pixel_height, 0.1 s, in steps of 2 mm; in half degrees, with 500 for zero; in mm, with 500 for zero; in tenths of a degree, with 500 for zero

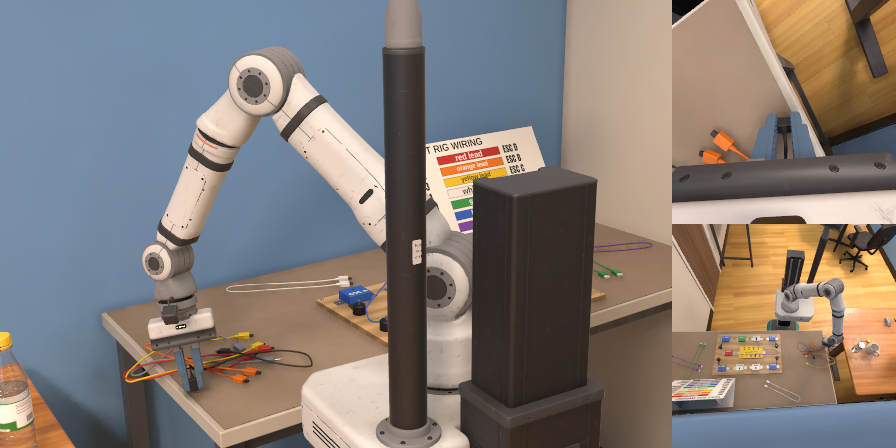R -276 732 1468, 14 98 -15, -98 11 -16, 14. Base. Camera 1576, -1 29 96, 100 3 0

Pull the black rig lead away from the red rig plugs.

R187381422501501484486
